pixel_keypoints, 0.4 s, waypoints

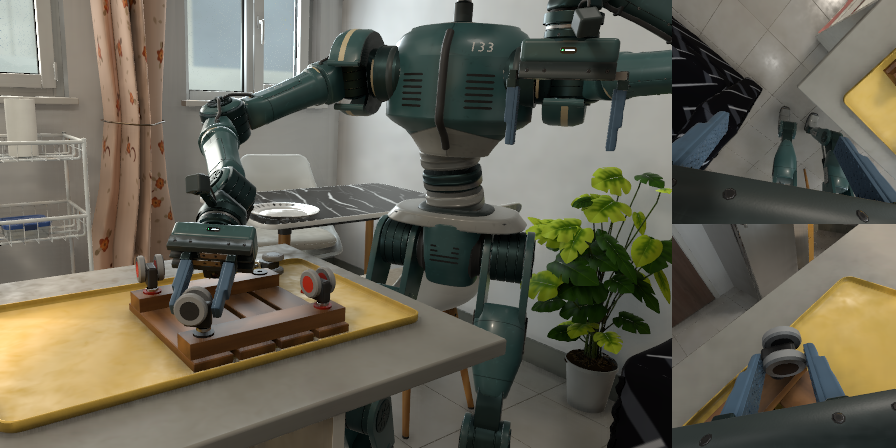R -172 99 718, -7 70 -71, -100 -6 3, 41. L 286 -110 743, -3 97 22, -91 -12 40, 110. Base. Camera 332, 3 -97 -22

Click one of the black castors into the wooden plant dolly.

R382525503380631504342627503 B500500500
